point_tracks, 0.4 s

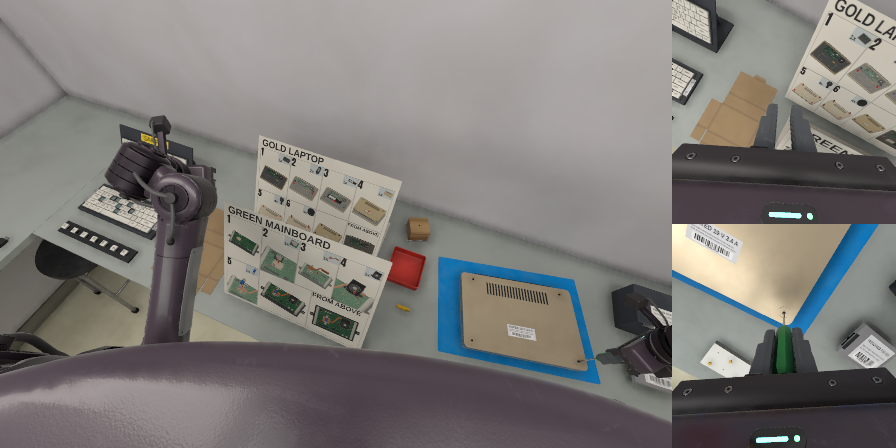R 610 295 629, 0 52 85, 93 -32 20, 18. L -288 -88 622, -1 -5 100, 100 -1 1, 14. Base. Camera 813, 0 -52 -85
0: (661.8, 347.3, 0.526)
1: (602.4, 358.7, 0.625)
2: (614.8, 351.8, 0.632)
10: (173.3, 176.9, 0.502)
11: (211.9, 183.1, 0.622)
12: (196.4, 183.2, 0.622)
base: (0.000, 0.000, 0.000)

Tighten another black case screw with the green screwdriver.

0: (660.2, 347.6, 0.529)
1: (604.8, 358.1, 0.629)
2: (610.3, 353.2, 0.634)
10: (173.2, 176.9, 0.502)
11: (211.8, 183.2, 0.622)
12: (196.3, 183.2, 0.622)
